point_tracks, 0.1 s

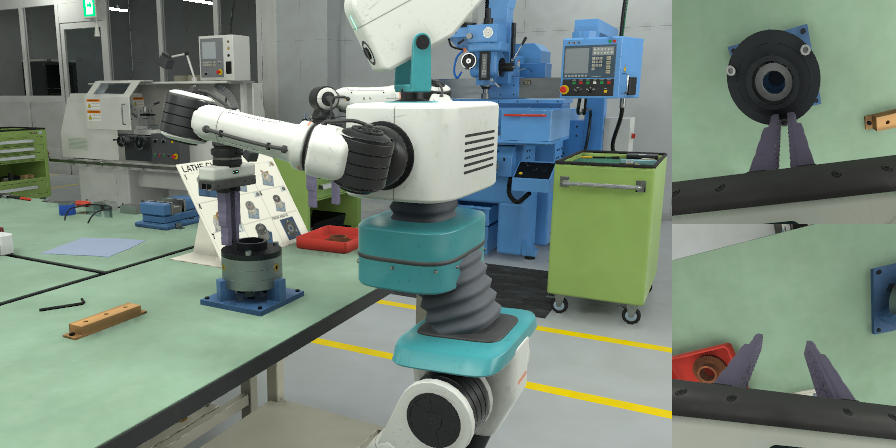R -30 -59 1718, 0 98 20, -77 13 -62, 64. L -235 33 1493, 1 98 20, -59 16 -79, 12. Base. Camera 1256, 0 -98 -20
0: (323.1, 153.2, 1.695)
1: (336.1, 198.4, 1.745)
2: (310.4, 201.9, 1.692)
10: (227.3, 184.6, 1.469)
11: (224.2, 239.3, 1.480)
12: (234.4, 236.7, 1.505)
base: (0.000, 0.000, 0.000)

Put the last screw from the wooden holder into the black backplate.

0: (322.8, 153.1, 1.695)
1: (336.0, 198.2, 1.745)
2: (310.1, 201.8, 1.692)
10: (227.0, 185.0, 1.469)
11: (224.5, 238.9, 1.489)
12: (233.2, 238.0, 1.497)
